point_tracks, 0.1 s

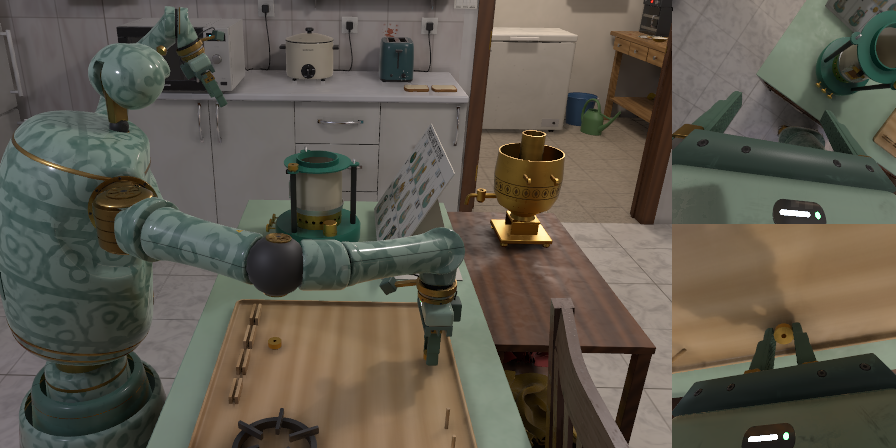R 174 237 1130, -1 91 41, 0 -41 91, 25. L -316 -338 1634, 38 77 52, 38 38 -84, 110. Base. Camera 705, 1 -91 -41
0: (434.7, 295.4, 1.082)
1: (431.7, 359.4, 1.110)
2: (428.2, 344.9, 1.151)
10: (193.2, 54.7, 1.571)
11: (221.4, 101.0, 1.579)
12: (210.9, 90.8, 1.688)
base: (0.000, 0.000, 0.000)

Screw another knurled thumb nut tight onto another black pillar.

0: (430.3, 279.8, 1.087)
1: (427.2, 340.0, 1.127)
2: (424.4, 333.7, 1.145)
10: (193.1, 54.7, 1.572)
11: (221.2, 100.9, 1.579)
12: (210.8, 90.7, 1.688)
